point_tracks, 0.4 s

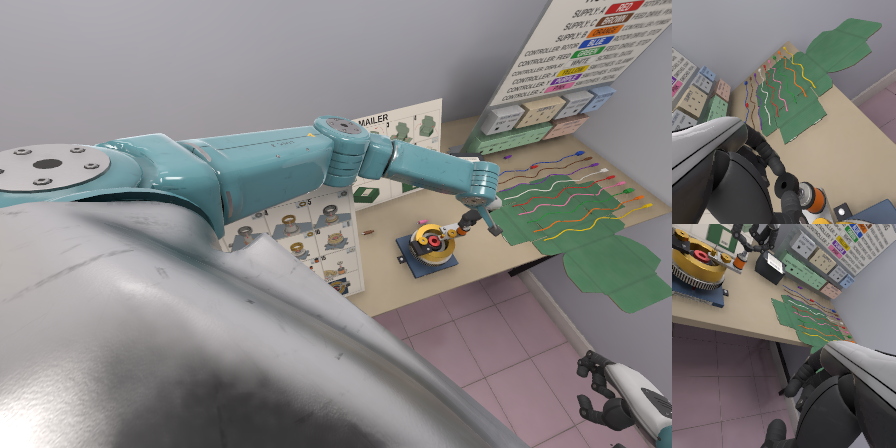R 449 301 415, 0 53 85, 46 -75 47, 16, tips 16 25 107, 17 69 107, 6 43 74. L 369 -5 617, -1 53 85, -88 40 -26, 11, tips 17 -29 106, 18 -65 108, 7 -44 66. Base. Head 39 58. Camera 674, 0 -53 -85
0: (655.8, 392.6, 0.313)
1: (577.7, 396.1, 0.407)
2: (576.9, 374.9, 0.424)
3: (0.016, 0.025, 0.107)
4: (0.017, 0.069, 0.107)
5: (0.006, 0.043, 0.074)
10: (495.9, 193.3, 0.515)
11: (464.9, 223.4, 0.613)
12: (473.0, 219.0, 0.621)
13: (0.017, -0.029, 0.106)
14: (0.018, -0.065, 0.108)
15: (0.007, -0.044, 0.066)
base: (0.000, 0.000, 0.000)
head: (0.681, 1.017)

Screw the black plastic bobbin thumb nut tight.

0: (655.8, 392.7, 0.313)
1: (577.8, 396.0, 0.407)
2: (576.9, 375.0, 0.424)
4: (0.018, 0.069, 0.107)
10: (495.9, 193.2, 0.515)
11: (468.9, 225.1, 0.610)
12: (469.0, 217.0, 0.624)
13: (0.017, -0.032, 0.106)
14: (0.017, -0.065, 0.107)
15: (0.007, -0.044, 0.074)
